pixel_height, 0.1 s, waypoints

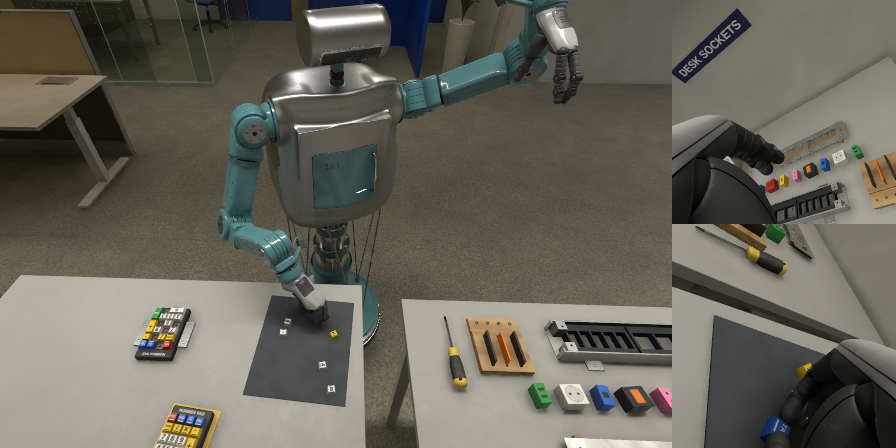R -58 811 523, -1 100 0, 74 0 -67, 4, tips 17 32 107, 18 59 108, 6 43 74. L 423 289 735, 0 100 0, -35 0 94, 96, tips 15 12 123, 21 -106 124, 4 -106 125. Base. Camera 819, 0 68 73, 100 0 0

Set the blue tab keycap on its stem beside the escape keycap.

R312314008500500500496t501503498i501497498m500500497 L538086529500500500500 B500500500
